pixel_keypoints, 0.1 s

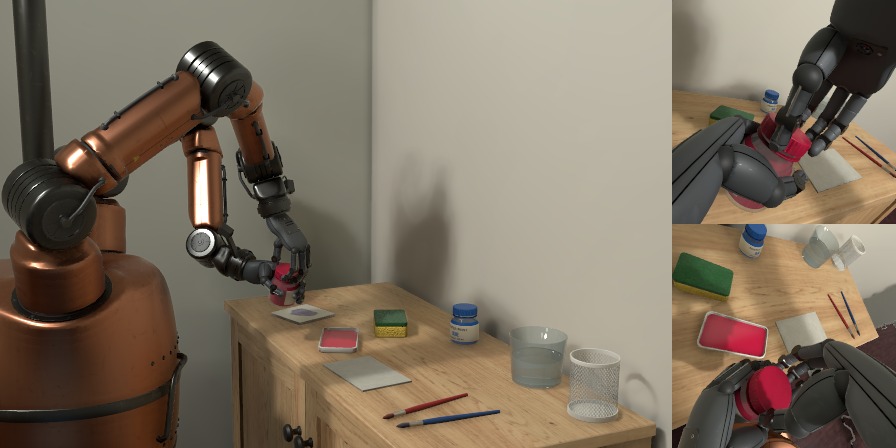R -92 91 1886, -21 87 45, 75 44 -50, 36, tips 7 13 104, 23 62 106, 4 61 106, -10 50 102. L -91 131 1881, 37 54 -75, -91 8 -40, 22, tips 14 -25 102, 18 -65 106, 4 -54 102, -11 -64 102. Camera 618, 0 -98 -20

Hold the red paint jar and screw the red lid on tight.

R463488500444561498459576502t520540484i494471488m500483494r500499500 L431548500445601502459599499t503474491i499511499m500506497r500501500
